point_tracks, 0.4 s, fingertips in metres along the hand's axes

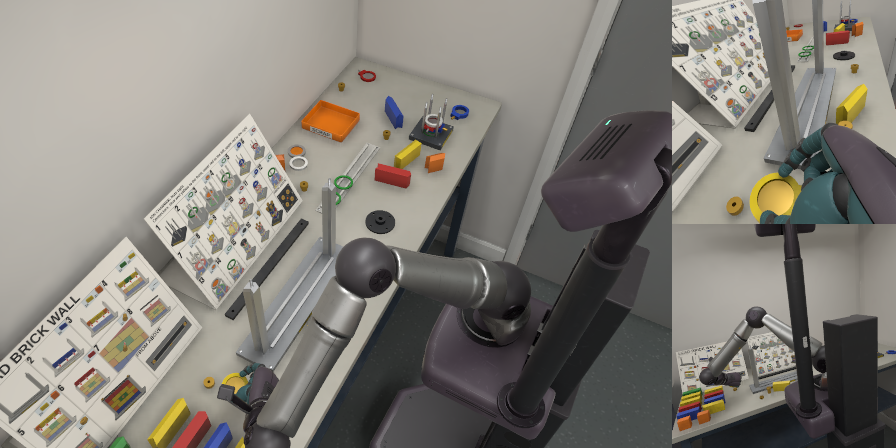R -205 333 1234, -63 21 75, 47 -67 58, 24, tips 16 19 124, 16 71 125, 7 45 62, -10 42 56, -22 42 51. Base. Camera 1258, 0 -65 -76
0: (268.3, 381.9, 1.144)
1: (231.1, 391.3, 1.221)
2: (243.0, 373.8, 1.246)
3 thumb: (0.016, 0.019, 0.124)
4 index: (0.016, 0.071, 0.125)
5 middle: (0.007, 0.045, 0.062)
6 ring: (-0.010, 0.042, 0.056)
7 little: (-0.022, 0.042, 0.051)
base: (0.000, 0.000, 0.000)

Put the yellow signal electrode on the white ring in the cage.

0: (301.2, 382.0, 1.064)
1: (261.4, 388.7, 1.145)
2: (269.4, 376.3, 1.162)
3 thumb: (0.017, 0.040, 0.119)
4 index: (0.018, 0.050, 0.119)
5 middle: (0.007, 0.045, 0.063)
6 ring: (-0.010, 0.043, 0.055)
7 little: (-0.021, 0.042, 0.051)
